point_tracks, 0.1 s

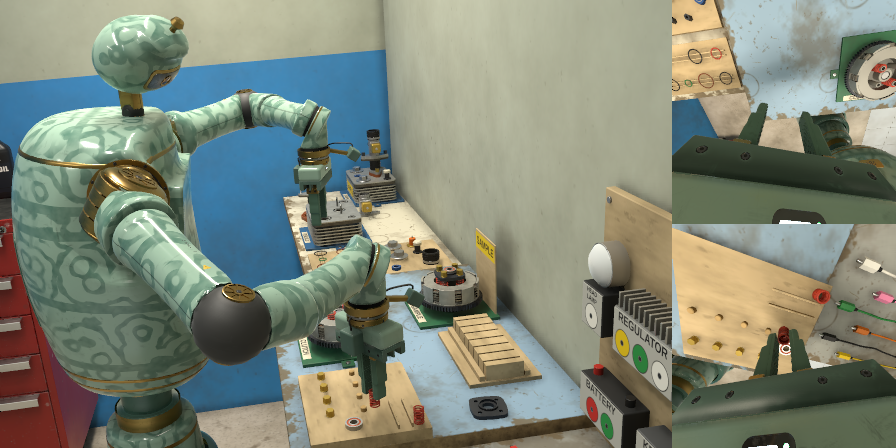R 59 258 1154, 9 95 31, 62 18 -76, 16. L -37 -18 1599, 7 95 31, -21 32 -93, 45. Base. Camera 1519, -7 -95 -31
0: (366.7, 317.7, 1.118)
1: (365.1, 382.8, 1.168)
2: (380.3, 390.9, 1.141)
10: (313.7, 161.5, 1.562)
11: (314.8, 219.7, 1.569)
12: (321.6, 210.4, 1.630)
base: (0.000, 0.000, 0.000)

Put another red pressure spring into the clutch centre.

0: (358.4, 296.5, 1.152)
1: (358.1, 361.2, 1.201)
2: (371.0, 367.4, 1.177)
10: (313.9, 161.6, 1.563)
11: (314.9, 219.7, 1.570)
12: (321.7, 210.5, 1.630)
